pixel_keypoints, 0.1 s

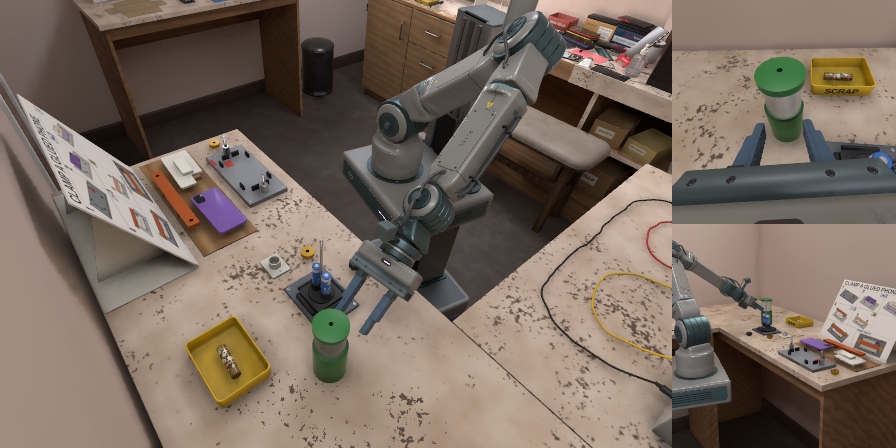R 30 157 675, -57 82 -4, -73 -49 47, 45. Camera 1532, 3 -71 -70

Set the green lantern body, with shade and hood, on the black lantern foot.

R551563499533679489489626510
